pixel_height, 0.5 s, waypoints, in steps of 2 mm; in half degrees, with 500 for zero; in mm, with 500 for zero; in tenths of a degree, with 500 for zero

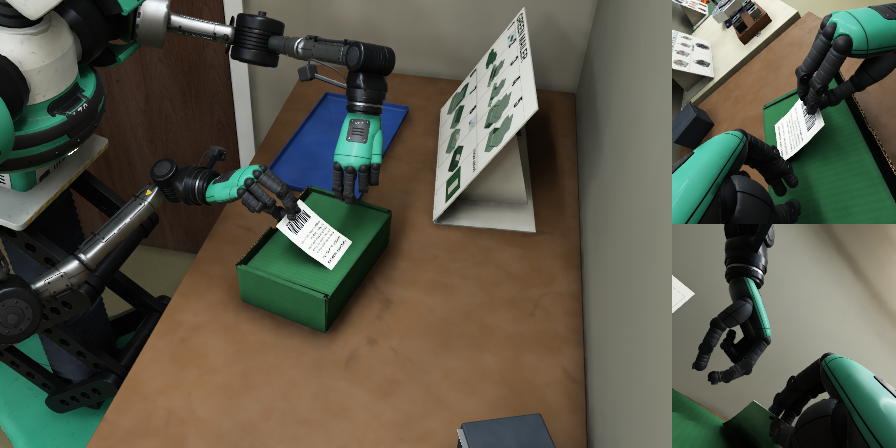R -76 737 928, 79 50 -35, 46 -86 -21, 0, tips 14 38 123, 23 51 124, 6 50 125, -10 43 57, -22 41 52. L 20 737 986, 1 99 10, 21 -11 97, 9, tips 15 -35 124, 24 -59 125, 6 -59 126, -10 -40 66, -22 -39 59. Base. Camera 1656, 0 64 77, 100 0 0

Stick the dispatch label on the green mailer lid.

R285226442510500524500t499505498i499499500m500497499r500500500l501499501 L341198457500500500501t500500500i500500500m500500499r500500500l500500501 B500500500
